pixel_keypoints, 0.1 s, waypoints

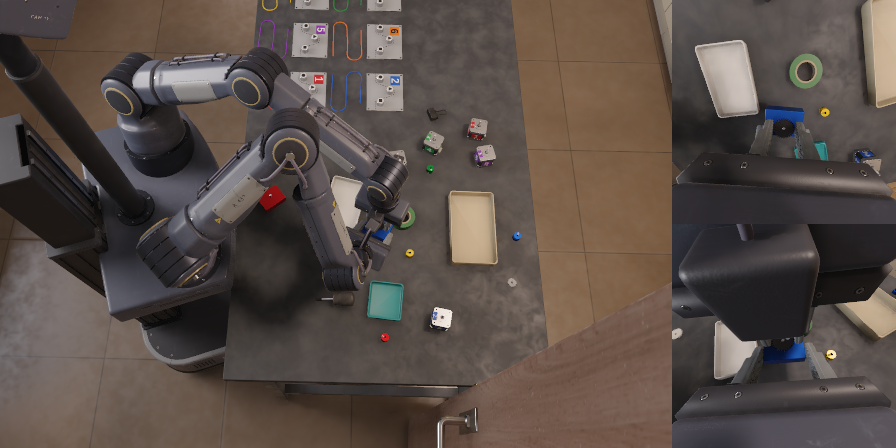R 91 19 1382, 34 -37 87, 89 42 -17, 59. L 100 -6 1370, 0 37 93, 89 42 -17, 31. Base. Camera 1382, 0 -37 -93

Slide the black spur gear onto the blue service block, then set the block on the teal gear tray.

R522542500524501499551520500 L546464500546499502538493498 B500500500
